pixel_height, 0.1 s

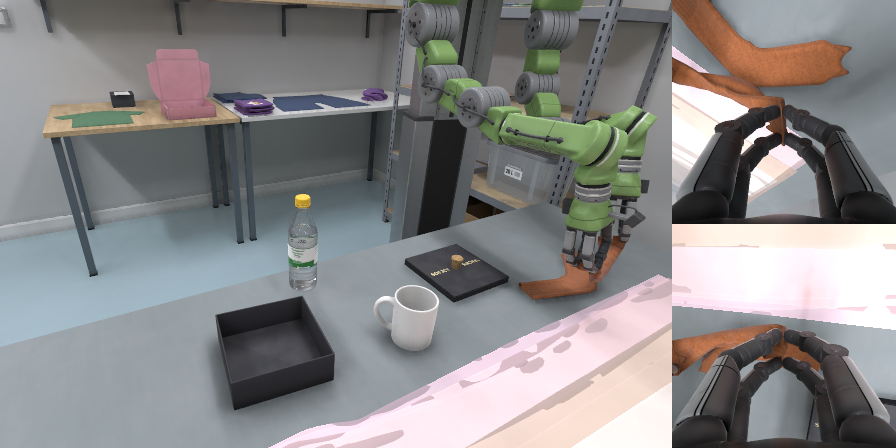R 540 434 719, 21 98 -3, -81 15 -57, 0, tips 20 -8 148, 18 7 147, -18 5 147, -18 -10 147. L 683 433 851, 1 96 -27, 47 23 85, 0, tips 19 5 148, 18 -11 147, -18 -8 147, -18 7 147. Base. Camera 538, 2 45 89, 100 -3 0

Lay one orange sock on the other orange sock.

R590266098482487498500t499513494i500483492m500484492r500516493 L617238099492513486500t500488494i500517493m500516492r500484492
